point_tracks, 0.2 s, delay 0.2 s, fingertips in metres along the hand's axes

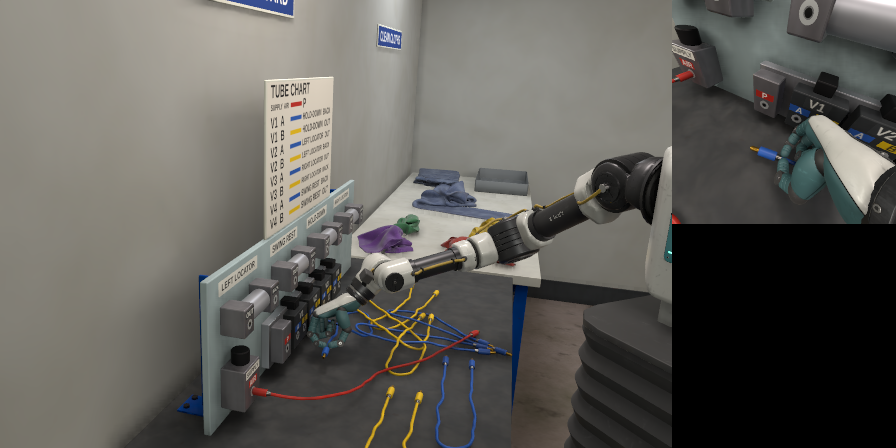R -24 288 1357, -11 98 -18, -98 -8 16, 0, tips 17 36 107, 19 52 109, 6 45 64, -11 42 57, -22 42 52. Base. Camera 1510, 3 -96 -26
0: (330.3, 296.5, 1.378)
1: (328.9, 349.6, 1.355)
2: (320.4, 348.6, 1.358)
3 thumb: (0.017, 0.036, 0.107)
4 index: (0.019, 0.052, 0.109)
5 middle: (0.006, 0.045, 0.064)
6 ring: (-0.011, 0.042, 0.057)
7 little: (-0.022, 0.042, 0.052)
base: (0.000, 0.000, 0.000)

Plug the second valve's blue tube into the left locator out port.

0: (328.5, 311.2, 1.314)
1: (325.5, 367.1, 1.288)
2: (317.2, 365.8, 1.296)
3 thumb: (0.019, 0.050, 0.099)
4 index: (0.022, 0.039, 0.100)
5 middle: (0.006, 0.045, 0.063)
6 ring: (-0.010, 0.043, 0.056)
7 little: (-0.022, 0.042, 0.051)
